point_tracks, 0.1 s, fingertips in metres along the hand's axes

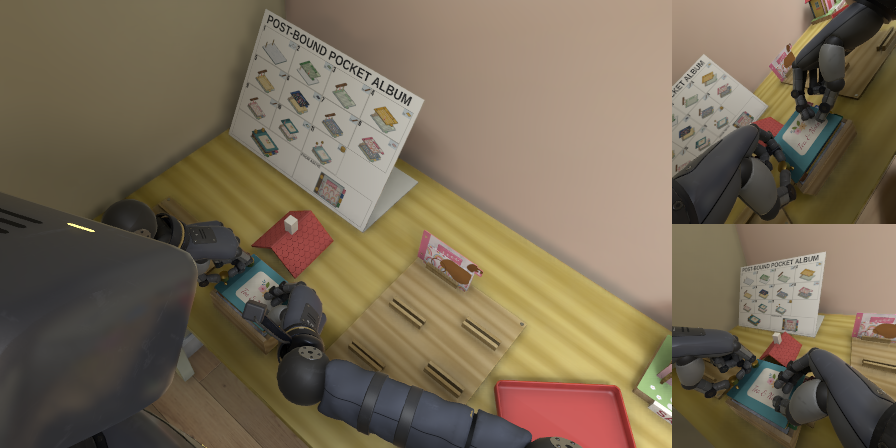R -109 132 905, -61 10 79, 54 -68 50, 8, tips 15 35 124, 23 58 126, 6 59 125, -10 40 66, -21 39 60. L -191 92 944, -2 59 81, -90 35 -28, 4, tips 18 -33 106, 18 -60 108, 7 -45 63, -10 -42 56, -22 -42 51. Base. Camera 896, 2 -60 -80
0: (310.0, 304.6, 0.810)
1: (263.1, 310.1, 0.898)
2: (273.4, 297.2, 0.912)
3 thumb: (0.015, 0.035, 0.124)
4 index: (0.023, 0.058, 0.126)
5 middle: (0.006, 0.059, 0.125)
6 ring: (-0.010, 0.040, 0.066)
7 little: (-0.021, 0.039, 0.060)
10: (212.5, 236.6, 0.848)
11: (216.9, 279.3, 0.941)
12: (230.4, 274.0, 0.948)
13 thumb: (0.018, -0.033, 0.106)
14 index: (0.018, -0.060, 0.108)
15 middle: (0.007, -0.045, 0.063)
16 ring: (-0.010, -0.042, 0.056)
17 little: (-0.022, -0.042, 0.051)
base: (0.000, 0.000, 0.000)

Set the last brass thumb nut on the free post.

0: (310.3, 305.4, 0.814)
1: (263.1, 311.7, 0.901)
2: (274.3, 298.0, 0.916)
4 index: (0.023, 0.058, 0.125)
5 middle: (0.006, 0.063, 0.128)
6 ring: (-0.010, 0.040, 0.067)
10: (212.9, 239.6, 0.845)
11: (218.6, 281.7, 0.939)
12: (229.8, 277.3, 0.944)
13 thumb: (0.018, -0.038, 0.104)
14 index: (0.019, -0.054, 0.106)
15 middle: (0.007, -0.044, 0.064)
17 little: (-0.021, -0.041, 0.051)
